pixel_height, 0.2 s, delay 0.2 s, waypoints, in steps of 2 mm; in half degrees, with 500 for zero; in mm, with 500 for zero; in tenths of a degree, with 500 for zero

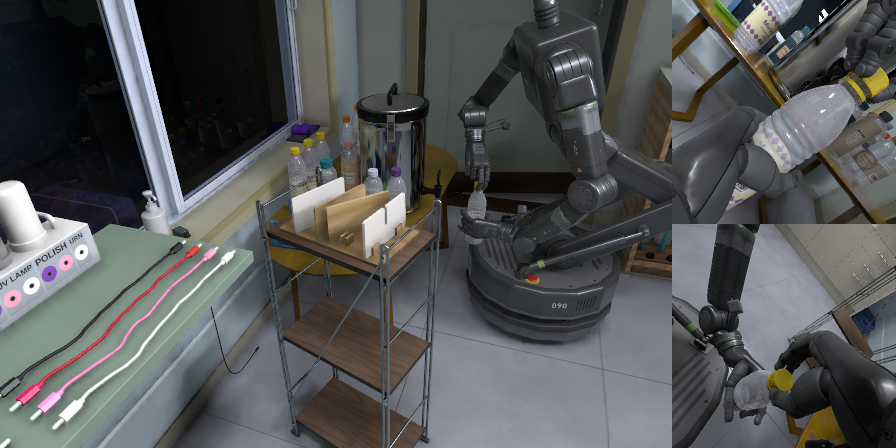R 440 724 1445, -1 100 1, -4 1 -100, 23, tips 16 28 124, 24 66 126, 6 67 125, -9 41 57, -22 41 52. L 427 855 1484, -25 -1 97, 97 2 25, 26, tips 18 -20 125, 23 -73 127, 4 -48 117, -12 -53 118, -28 -90 109. Base. Camera 1278, -3 51 86, 100 6 0

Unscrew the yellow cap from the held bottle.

R478182278499402498486t501516495i499492498m500491497r499502499l500500500 L472211211500534500486t499493500i500502500m501504497r500503499l500500500 B500500500
